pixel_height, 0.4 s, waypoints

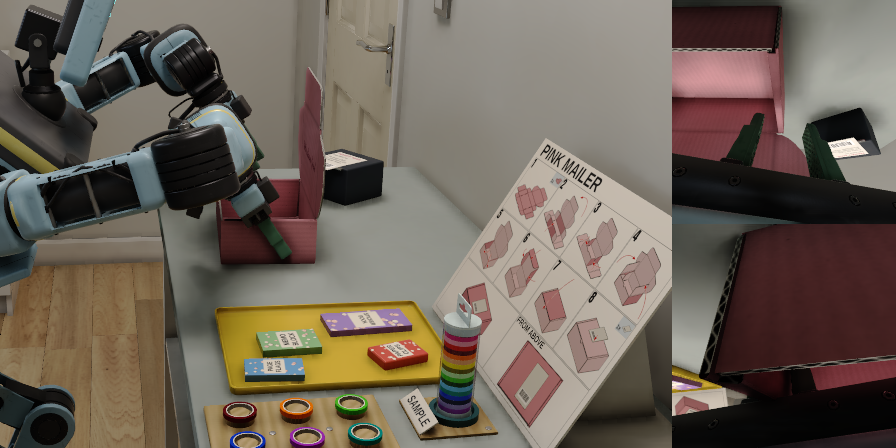R -60 571 1506, 57 82 1, -15 9 98, 14. L -126 488 1739, 56 82 4, 7 -10 99, 45. Base. Camera 599, 2 33 94, 100 -5 0

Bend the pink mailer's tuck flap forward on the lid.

R282251021497501498496 L257116186496561503500
